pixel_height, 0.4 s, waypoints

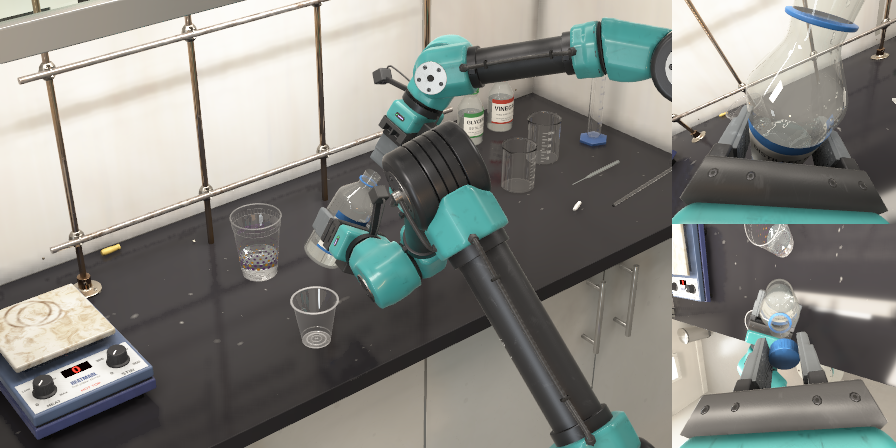R 61 849 1655, -50 87 0, 56 32 76, 32. L -23 977 1652, -38 5 92, 81 50 31, 69. Camera 1123, -2 51 86, 100 3 0

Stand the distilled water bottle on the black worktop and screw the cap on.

R386161266500500500492 L347225145502502498494
